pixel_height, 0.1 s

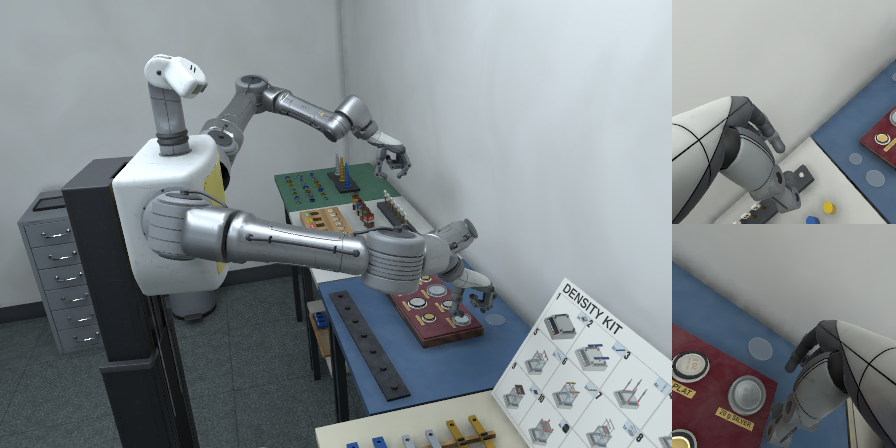R 288 783 1180, 1 100 1, 98 -1 20, 27, tips 15 21 122, 17 80 124, 7 48 73, -11 45 65. L 132 559 1591, 0 100 0, -100 0 -5, 14, tips 16 -29 123, 18 -72 124, 7 -47 80, -11 -44 71. Base. Camera 851, -3 40 91, 100 6 0

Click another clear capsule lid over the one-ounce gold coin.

R490319072500503500501t500500500i500500500m500500505r500498504 L391177292500500500501t500499500i500500500m500500500r500500500 B500500500
